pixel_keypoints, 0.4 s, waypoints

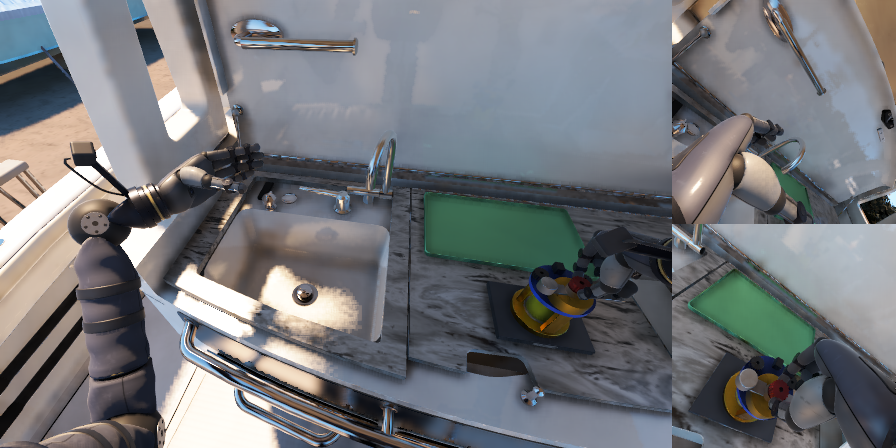R 381 92 464, 0 69 72, 26 -69 67, 8, tips 16 31 124, 16 63 125, 6 43 72, -10 40 64, -21 40 58. L -145 -92 493, 100 -6 -4, 1 66 -75, 96, tips 15 12 123, 21 -106 124, 4 -106 125, -13 -107 122, -28 -104 102. Base. Camera 545, 0 -70 -72

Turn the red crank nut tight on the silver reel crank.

R799509500744594507744580494t504533485i506467484m500500495r500500496l500500497 L340422500 B500500500
